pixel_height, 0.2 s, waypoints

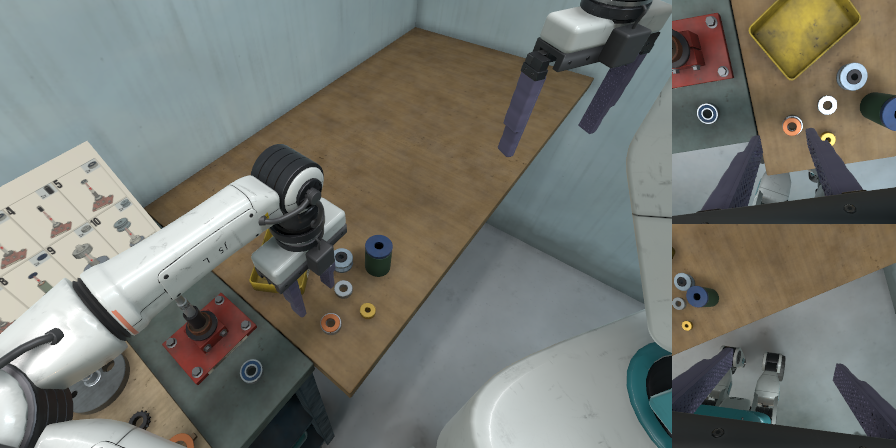R 290 342 428, 0 100 0, 95 0 31, 128. L -67 527 280, 0 100 0, 67 0 74, 56. Base. Camera 658, -4 78 63, 100 6 0

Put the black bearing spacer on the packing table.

R549133316 L290281174499500500494 B500500500
